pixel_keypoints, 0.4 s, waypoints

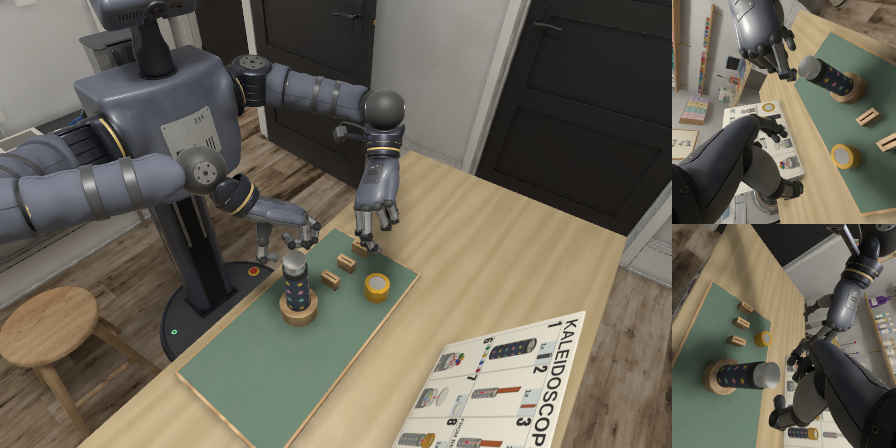R -78 59 693, 17 90 41, 89 -31 33, 31, tips 15 16 107, 16 79 108, 7 44 74, -10 40 66, -21 39 59. L 89 15 729, 35 80 49, 52 -60 61, 70, tips 15 -4 124, 24 -89 125, 6 -89 125, -10 -40 66, -21 -39 59. Camera 730, 1 -71 -70

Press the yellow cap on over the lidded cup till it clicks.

R373447296377567313411554310t500500500i499500500m500500500r500500500l500500499 L522504624549551610530594618t500500500i500500500m500500500r500500500l500500499
